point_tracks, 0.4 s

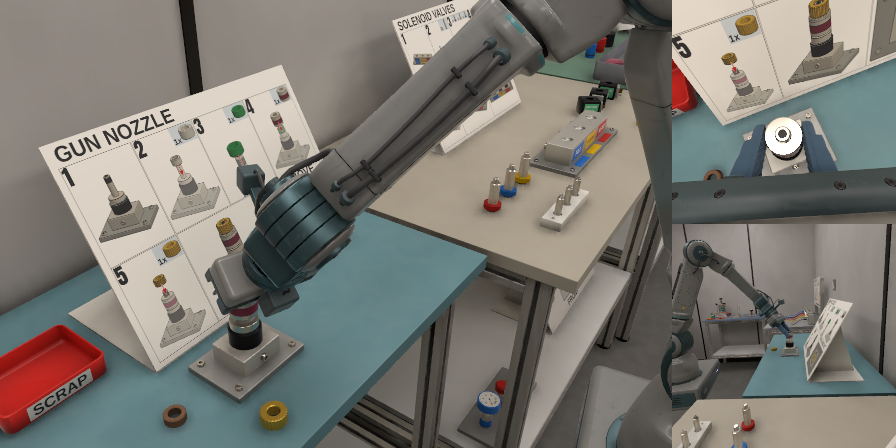R -111 87 727, -38 40 84, 82 -28 50, 35. Camera 547, 0 -86 -51
0: (270.8, 261.3, 0.627)
1: (220.6, 304.1, 0.713)
2: (261.7, 288.3, 0.741)

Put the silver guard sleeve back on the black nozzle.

0: (271.0, 268.9, 0.631)
1: (235.1, 304.9, 0.727)
2: (250.4, 299.2, 0.737)
